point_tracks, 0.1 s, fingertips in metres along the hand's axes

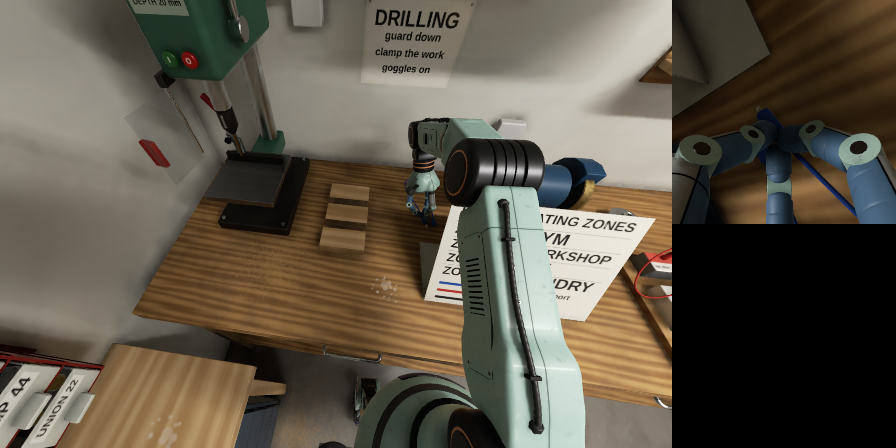R 284 -35 783, 16 86 49, -34 -42 84, 4, tips 0 -15 148, 7 0 142, -7 0 142. Base. Camera 675, 0 -58 -82
0: (422.1, 177.7, 0.724)
1: (423.7, 213.8, 0.773)
2: (419.1, 211.1, 0.793)
3 thumb: (0.000, -0.015, 0.148)
4 index: (0.007, 0.000, 0.142)
5 middle: (-0.007, 0.000, 0.142)
base: (0.000, 0.000, 0.000)

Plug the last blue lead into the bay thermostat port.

0: (421.5, 174.2, 0.696)
1: (423.0, 211.3, 0.749)
2: (417.7, 208.2, 0.769)
3 thumb: (0.000, -0.012, 0.147)
4 index: (-0.009, -0.004, 0.131)
5 middle: (0.009, -0.005, 0.131)
